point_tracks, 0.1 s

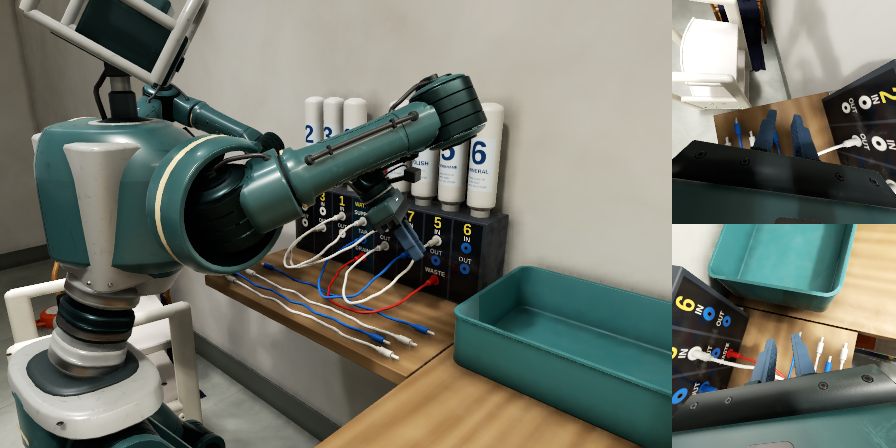R 158 52 937, 57 82 9, -30 31 -90, 22. L -196 -44 1259, -19 61 77, 93 -13 34, 22. Base. Camera 1273, -1 -96 -29
0: (381.4, 199.2, 0.926)
1: (417.6, 246.0, 0.956)
2: (414.5, 253.8, 0.918)
10: (263.7, 174.6, 1.166)
11: (268.0, 205.1, 1.266)
12: (252.2, 207.1, 1.252)
base: (0.000, 0.000, 0.000)

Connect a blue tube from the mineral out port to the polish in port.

0: (390.6, 216.0, 0.928)
1: (427.3, 265.6, 0.940)
2: (419.7, 273.3, 0.906)
10: (265.9, 186.9, 1.180)
11: (263.2, 216.4, 1.277)
12: (248.5, 219.1, 1.255)
